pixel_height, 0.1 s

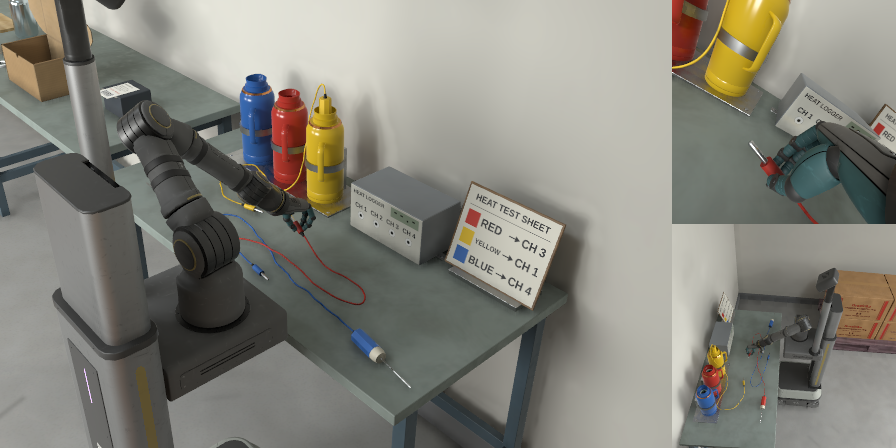R -85 1020 1613, 4 97 24, 89 -14 44, 9, tips 12 29 104, 18 50 106, 3 51 105. Base. Camera 1083, 0 53 85, 100 -1 0

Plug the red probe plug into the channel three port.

R308225071509523499491t503519493i499486495m500495498
